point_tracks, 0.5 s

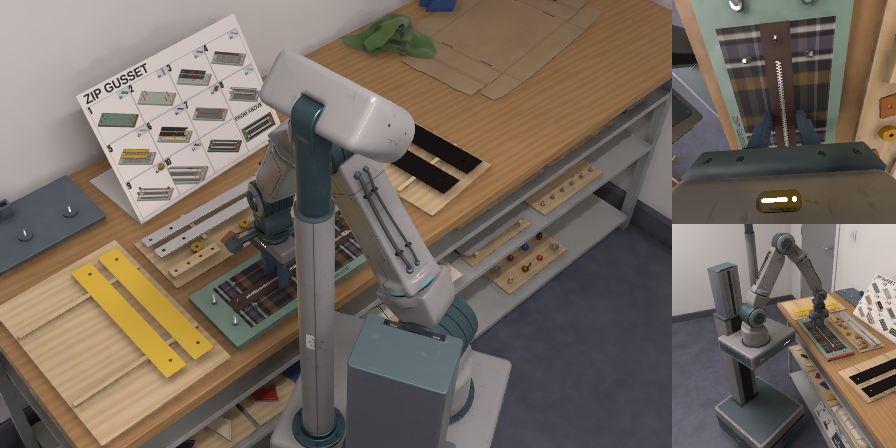R -119 101 1772, 0 69 72, -66 -54 52, 35. Base. Camera 1379, 0 -69 -72
0: (272.4, 232.8, 1.685)
1: (284.0, 282.1, 1.758)
2: (266.7, 266.2, 1.786)
base: (0.000, 0.000, 0.000)

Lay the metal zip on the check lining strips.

0: (271.1, 225.9, 1.669)
1: (283.0, 275.8, 1.742)
2: (265.2, 259.9, 1.770)
